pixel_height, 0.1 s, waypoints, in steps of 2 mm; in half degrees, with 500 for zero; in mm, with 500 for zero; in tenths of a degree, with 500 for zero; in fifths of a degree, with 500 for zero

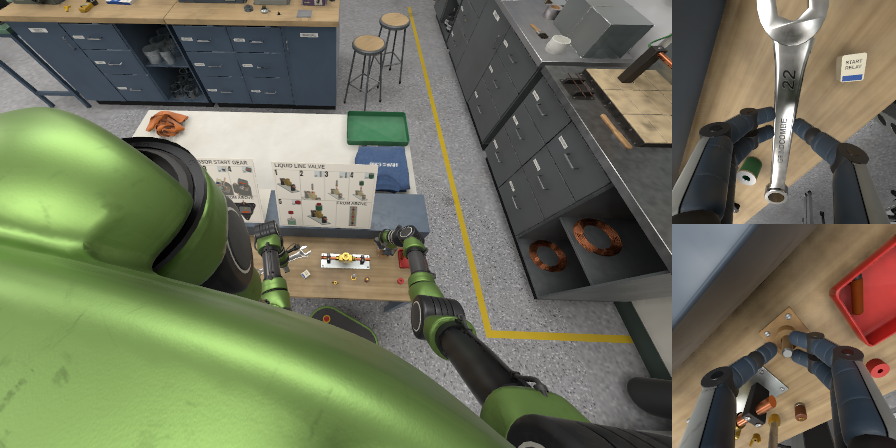R 223 989 370, 0 100 0, 80 0 -60, 13, tips 0 -16 145, 12 14 147, -12 15 146. L -226 944 295, -8 99 14, 42 16 -89, 17, tips 0 17 145, 12 -17 146, -12 -16 146. Base. Head 29 63. Camera 1817, 0 89 45, 100 0 0

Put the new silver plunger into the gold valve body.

R383248414502499501493t500504500i500495500m500496500 L283260438500500500486t500473487i500523490m500525488 B500500500 E498500
